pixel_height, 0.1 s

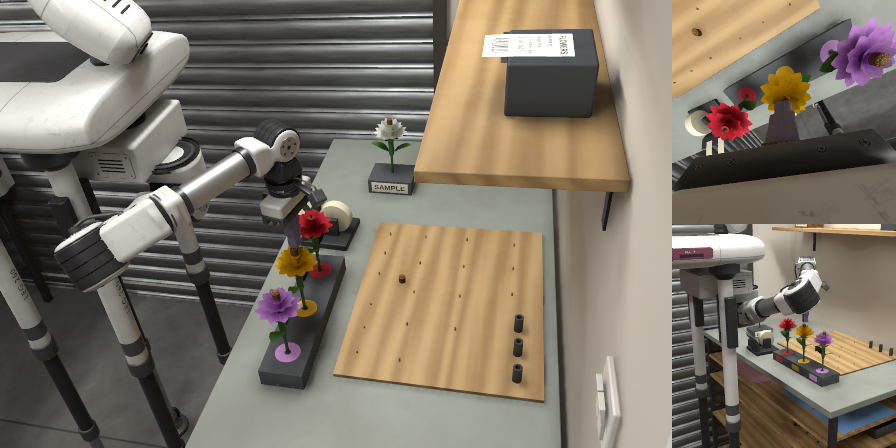R -162 768 992, 0 100 0, -47 0 -88, 0. Base. Camera 997, -6 60 80, 99 10 0

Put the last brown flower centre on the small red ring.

R297233240500500500529 B500500500
